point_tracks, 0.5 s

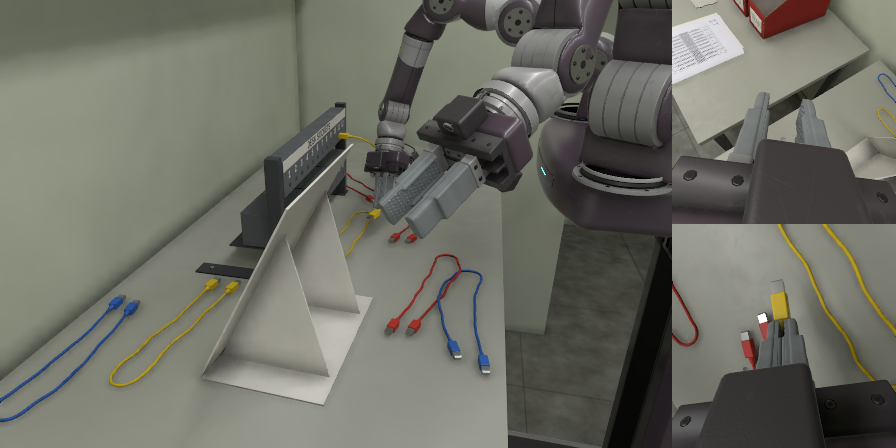R 107 -47 1270, -14 99 -7, -75 -6 66, 3. L 67 -10 501, -69 69 -21, -56 -33 76, 29. Base. Camera 563, -1 -91 -41
0: (387.3, 153.2, 1.278)
1: (384.3, 203.2, 1.262)
2: (376.3, 202.8, 1.278)
10: (487.8, 127.9, 0.527)
11: (389.7, 203.9, 0.520)
12: (424.5, 220.3, 0.483)
base: (0.000, 0.000, 0.000)

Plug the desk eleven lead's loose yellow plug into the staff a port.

0: (362.7, 170.6, 1.251)
1: (377.1, 219.0, 1.222)
2: (369.3, 221.3, 1.231)
10: (488.0, 128.1, 0.527)
11: (389.9, 204.1, 0.520)
12: (424.6, 220.5, 0.483)
